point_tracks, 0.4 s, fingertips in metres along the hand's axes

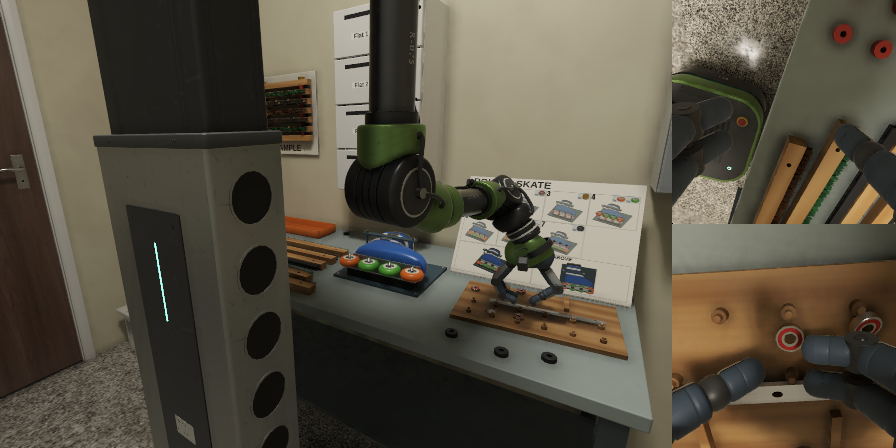R 400 169 781, 2 96 26, -87 -11 48, 21, tips 0 -20 130, 12 18 131, -12 18 131. L -416 -13 1094, 2 97 26, 36 -25 90, 65, tips 0 42 146, 12 -40 147, -12 -41 146. Base. Camera 426, -3 -97 -26
0: (528.1, 248.9, 0.750)
1: (532.3, 303.9, 0.771)
2: (511.1, 299.9, 0.791)
3 thumb: (0.000, -0.020, 0.130)
4 index: (0.012, 0.018, 0.131)
5 middle: (-0.012, 0.018, 0.131)
10: (191.5, 178.9, 1.063)
11: (206.2, 215.4, 1.132)
12: (186.3, 222.2, 1.056)
13 thumb: (0.000, 0.042, 0.146)
14 index: (0.012, -0.040, 0.147)
15 middle: (-0.012, -0.041, 0.146)
base: (0.000, 0.000, 0.000)

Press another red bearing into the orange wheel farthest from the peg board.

0: (524.8, 263.4, 0.761)
1: (529.1, 317.3, 0.783)
2: (508.1, 312.9, 0.802)
4 index: (0.012, 0.019, 0.131)
10: (191.5, 179.0, 1.063)
11: (206.2, 215.5, 1.133)
12: (186.2, 222.3, 1.056)
13 thumb: (0.000, 0.042, 0.145)
14 index: (0.012, -0.041, 0.147)
15 middle: (-0.012, -0.040, 0.146)
